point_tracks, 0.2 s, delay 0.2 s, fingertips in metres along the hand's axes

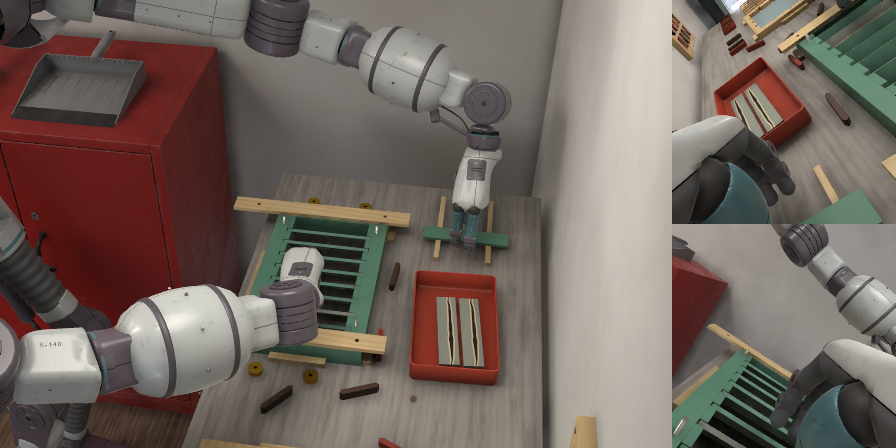R -54 125 1574, 8 45 89, 16 -89 44, 22, tips 21 37 153, 33 79 154, 9 79 154. L 253 8 1765, 4 69 72, 17 -72 68, 44, tips 21 -26 153, 34 -90 155, 9 -90 154. Base. Camera 1167, -1 -78 -63
0: (295.9, 266.7, 1.467)
1: (301.9, 305.7, 1.564)
2: (306.0, 283.6, 1.583)
3 thumb: (0.021, 0.037, 0.153)
4 index: (0.033, 0.079, 0.154)
5 middle: (0.009, 0.079, 0.154)
10: (467.9, 183.0, 1.678)
11: (465.1, 215.7, 1.786)
12: (462.9, 239.1, 1.743)
13 thumb: (0.021, -0.026, 0.153)
14 index: (0.034, -0.090, 0.155)
15 middle: (0.009, -0.090, 0.154)
base: (0.000, 0.000, 0.000)

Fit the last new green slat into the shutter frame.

0: (296.1, 267.2, 1.467)
1: (302.1, 306.1, 1.564)
2: (306.3, 284.0, 1.582)
10: (466.3, 190.9, 1.658)
11: (463.9, 218.2, 1.771)
12: (461.1, 244.0, 1.732)
15 middle: (0.009, -0.091, 0.154)
